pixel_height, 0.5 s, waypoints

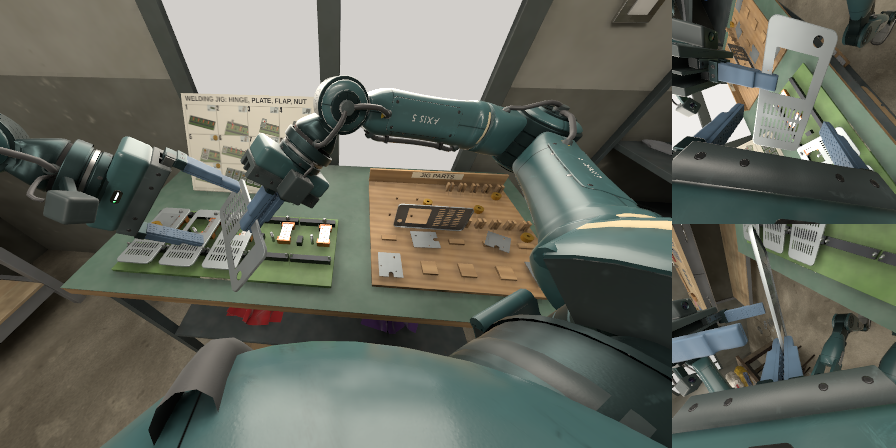R -129 244 240, -64 70 -31, 63 71 30, 3. L -192 237 253, 64 71 30, -64 71 -30, 106. Base. Head -25 46. Camera 481, 0 72 70, 100 0 0

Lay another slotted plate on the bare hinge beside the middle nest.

R251222237500500500497 L232219220499500500500 B500500500
